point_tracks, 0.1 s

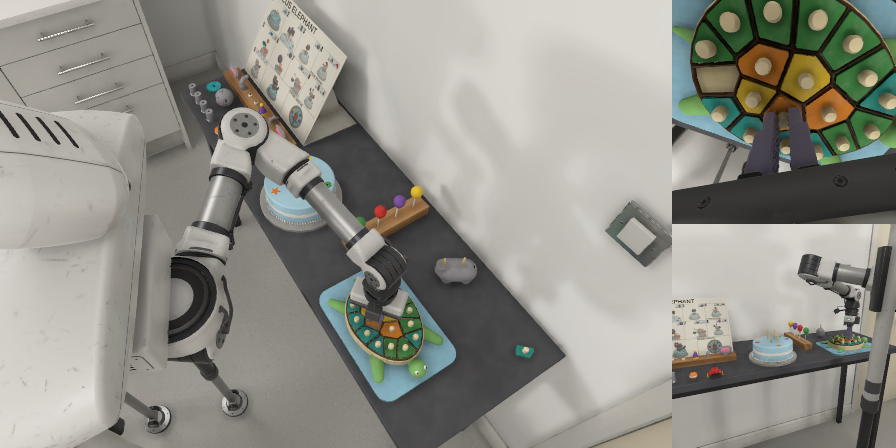R 88 208 1049, 0 57 82, 93 30 -20, 11. Base. Camera 1828, 0 -56 -83
0: (378.8, 291.8, 0.951)
1: (367.9, 313.6, 1.052)
2: (380.9, 318.2, 1.046)
base: (0.000, 0.000, 0.000)

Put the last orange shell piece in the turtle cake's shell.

0: (377.9, 293.5, 0.957)
1: (364.5, 313.9, 1.061)
2: (383.8, 320.7, 1.051)
